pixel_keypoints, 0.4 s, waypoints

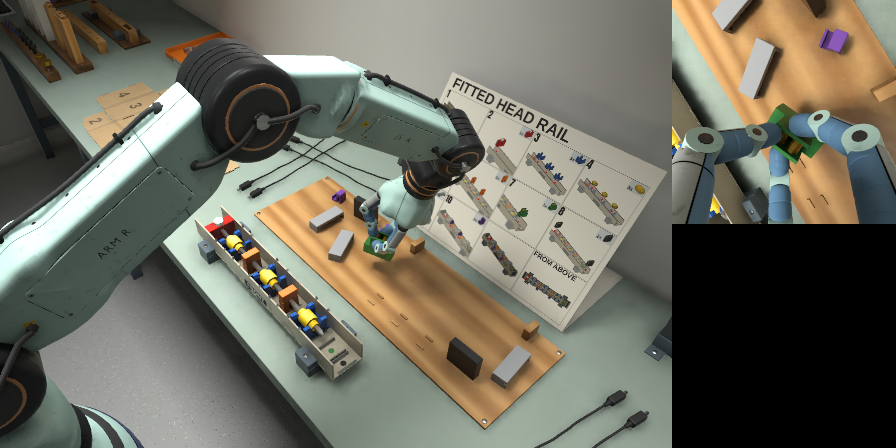R 77 22 966, -35 55 76, 81 58 -4, 14, tips 0 -11 142, 16 4 145, -16 4 145. Base. Camera 752, -2 -74 -67

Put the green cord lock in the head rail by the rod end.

R563448443526517436537525440t500502499i485497493m515496493 B500500500
